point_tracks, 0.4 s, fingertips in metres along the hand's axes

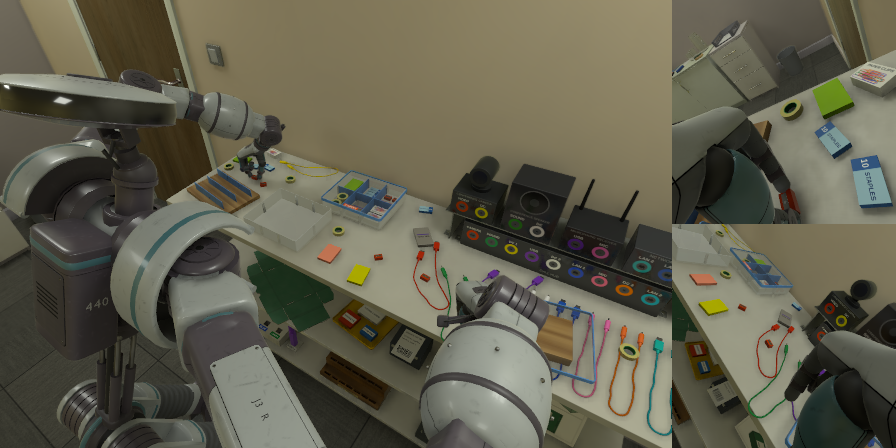R 273 224 864, 6 76 65, 9 -65 75, 46, tips 21 13 153, 21 103 154, 8 55 93. L -334 -203 1670, 4 76 65, 95 17 -25, 10, tips 21 -37 153, 24 -79 155, 8 -55 86. Base. Camera 943, -5 -76 -65
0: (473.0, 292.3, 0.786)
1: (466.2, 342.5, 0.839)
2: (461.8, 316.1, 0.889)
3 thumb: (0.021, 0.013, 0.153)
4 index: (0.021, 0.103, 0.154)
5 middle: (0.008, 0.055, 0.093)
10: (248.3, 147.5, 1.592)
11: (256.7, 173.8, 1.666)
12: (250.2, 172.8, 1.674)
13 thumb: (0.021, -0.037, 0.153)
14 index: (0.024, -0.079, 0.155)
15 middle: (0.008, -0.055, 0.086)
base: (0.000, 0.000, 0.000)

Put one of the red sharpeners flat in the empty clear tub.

0: (473.0, 292.4, 0.785)
1: (466.2, 342.5, 0.839)
2: (461.8, 316.2, 0.888)
3 thumb: (0.021, 0.012, 0.153)
5 middle: (0.009, 0.055, 0.093)
10: (245.8, 133.4, 1.550)
11: (253.5, 160.9, 1.625)
12: (249.1, 160.2, 1.630)
13 thumb: (0.022, -0.041, 0.152)
14 index: (0.024, -0.075, 0.154)
